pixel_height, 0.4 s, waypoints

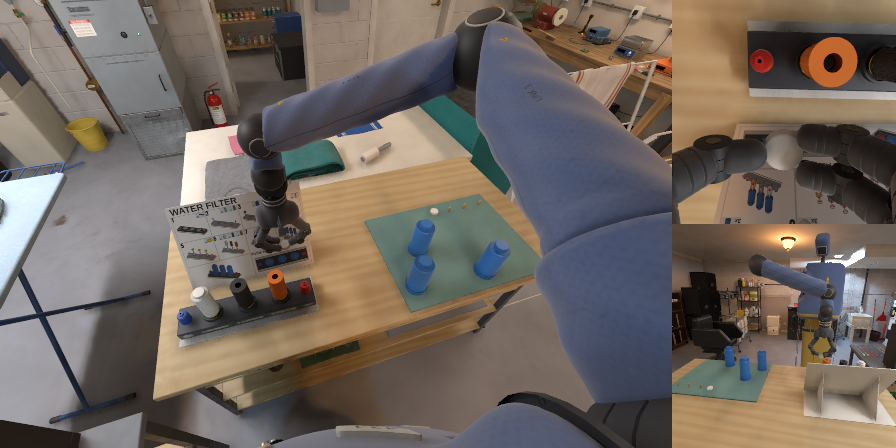R -153 663 512, 0 100 1, -97 0 -24, 20, tips 0 -24 158, 15 18 160, -15 20 160. Head -9 48. Camera 878, 0 74 67, 100 0 0

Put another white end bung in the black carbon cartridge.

R239263235500500500485t500503499i500499499m500498499 E500500
